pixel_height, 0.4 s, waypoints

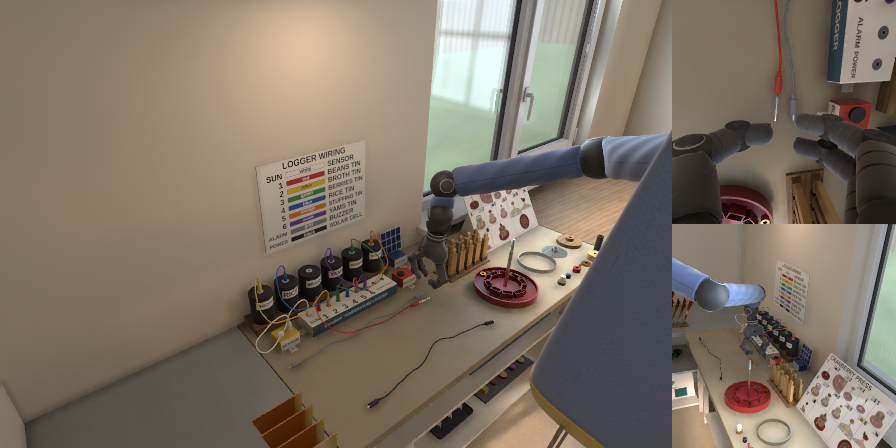R 287 847 1198, -7 99 11, -51 -13 85, 22, tips 0 -23 159, 15 21 160, -15 22 160. Base. Camera 937, -1 46 89, 100 3 0

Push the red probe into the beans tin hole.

R418290055492484485501i500500500m500501500 B500500500
